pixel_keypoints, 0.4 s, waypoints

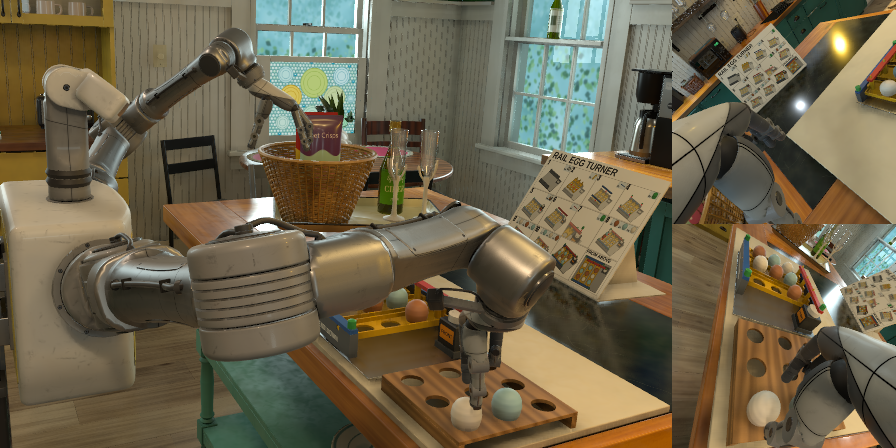R 183 219 979, -4 96 27, 6 -26 96, 33, tips 13 17 134, 17 85 136, 7 47 80, -11 44 71. L -128 -180 1623, -4 96 26, -99 -1 -12, 104, tips 9 10 133, 25 -112 135, 6 -113 135, -11 -113 131. Base. Camera 561, 4 -96 -27

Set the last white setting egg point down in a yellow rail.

R636653510t500500500m500500500r500499499 L444299500 B500500500
